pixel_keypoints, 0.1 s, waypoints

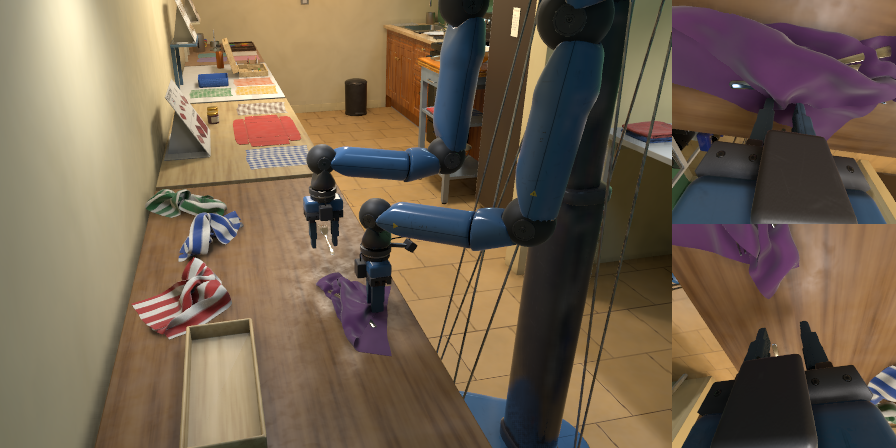R -31 45 1464, 2 91 42, -98 10 -18, 45. L 91 183 1310, 2 91 42, -20 -41 89, 29. Base. Camera 1540, -2 -91 -42

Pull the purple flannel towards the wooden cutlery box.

R486461500500522500474526500 L538548500535608497540622503 B501500500
